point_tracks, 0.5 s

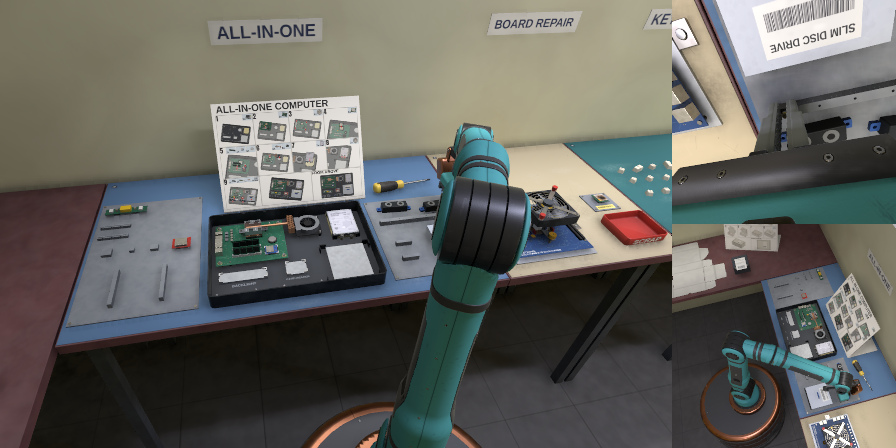R 339 -39 1225, -3 76 65, -98 11 -18, 8. Camera 786, 3 -76 -65
0: (462.9, 174.5, 1.147)
1: (457.9, 208.9, 1.227)
2: (448.8, 209.9, 1.222)

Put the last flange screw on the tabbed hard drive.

0: (464.1, 163.6, 1.122)
1: (458.7, 199.5, 1.202)
2: (449.8, 200.4, 1.197)
